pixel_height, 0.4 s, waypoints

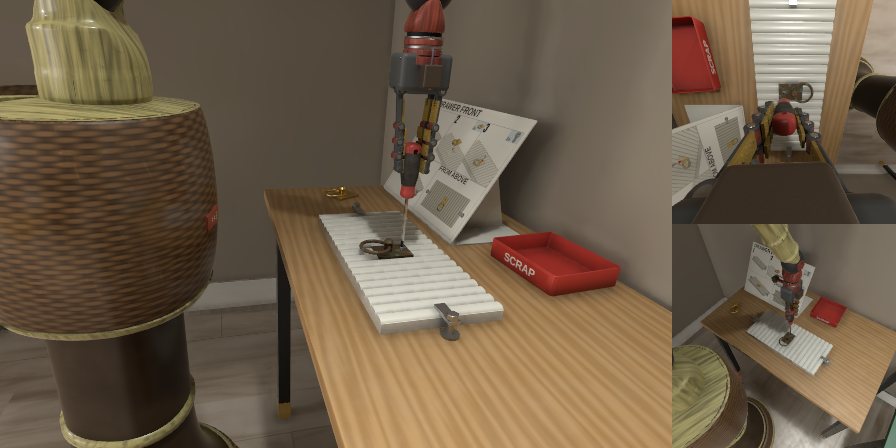R 142 176 762, 0 100 -1, -96 0 -29, 31. Base. Camera 358, 2 37 93, 100 -4 0

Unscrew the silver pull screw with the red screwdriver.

R410161180501392500469 B500500500
